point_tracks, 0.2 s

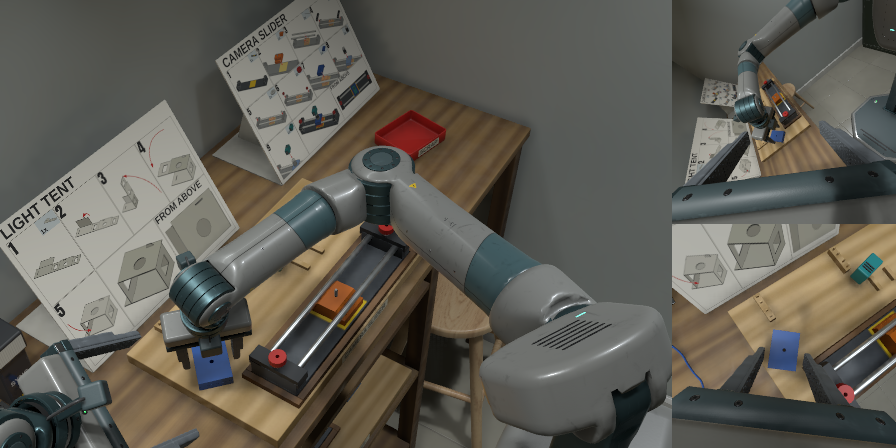R -206 216 1357, -9 46 88, 96 -18 19, 71. L -215 197 985, 41 -2 91, 55 80 -23, 128. Base. Camera 1983, 0 -72 -70
0: (206.2, 328.5, 1.251)
1: (182.2, 360.0, 1.348)
2: (237.1, 348.4, 1.366)
10: (86.8, 410.9, 0.876)
11: (186.9, 441.4, 0.968)
12: (124.8, 336.5, 1.002)
base: (0.000, 0.000, 0.000)

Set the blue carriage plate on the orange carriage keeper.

0: (207.7, 332.3, 1.270)
1: (183.8, 363.4, 1.367)
2: (237.8, 351.5, 1.385)
10: (86.9, 410.6, 0.876)
11: (187.0, 441.2, 0.968)
12: (124.9, 336.3, 1.002)
